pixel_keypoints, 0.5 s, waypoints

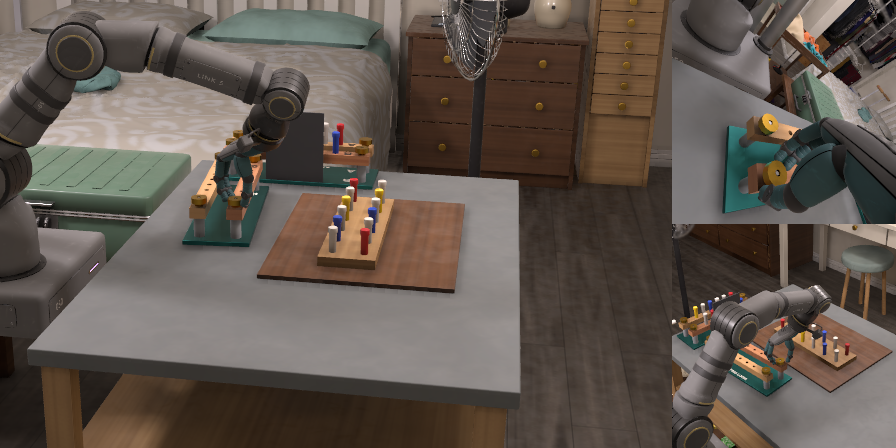R -163 -43 1816, -1 94 35, -72 -25 65, 28, tips 13 19 105, 18 59 105, 4 59 105. Base. Camera 662, 2 -94 -34

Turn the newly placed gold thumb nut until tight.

R398352501400462502397455498t500508499i500495500m500495500 B500500500
